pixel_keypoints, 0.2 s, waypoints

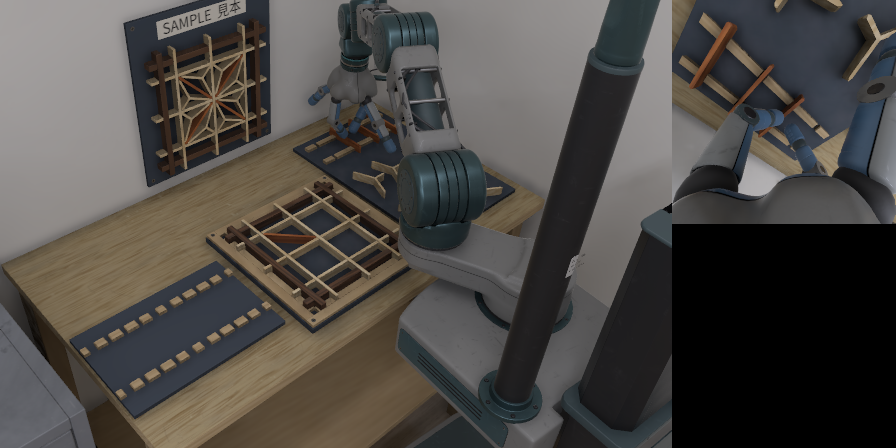R 28 -213 1668, -6 75 66, -73 42 -54, 9, tips 0 -14 157, 129 0 133, 0 14 158, -121 0 140. Base. Camera 1759, 5 -77 -64

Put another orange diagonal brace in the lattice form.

R516288501515355500508360502t500500501i500500500m500500500r500500500 B500500500
